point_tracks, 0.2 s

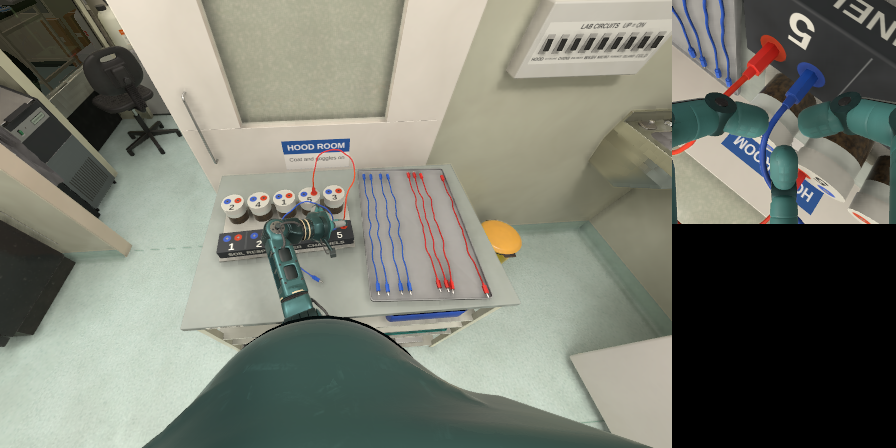R -18 -8 849, 33 -14 93, -94 3 34, 22, tips 0 -20 136, 16 9 136, -17 10 136. Base. Head -8 54. Camera 1650, 0 -58 -81
0: (315.6, 226.1, 0.737)
1: (335.6, 220.5, 0.842)
2: (324.0, 221.0, 0.856)
3: (0.000, -0.020, 0.136)
4: (0.016, 0.009, 0.136)
5: (-0.017, 0.010, 0.136)
base: (0.000, 0.000, 0.000)
head: (-0.144, 0.950)

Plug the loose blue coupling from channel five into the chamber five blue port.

0: (309.9, 225.2, 0.690)
1: (332.3, 219.4, 0.795)
2: (319.2, 220.0, 0.810)
3: (0.000, -0.021, 0.136)
4: (0.017, 0.010, 0.137)
5: (-0.018, 0.011, 0.137)
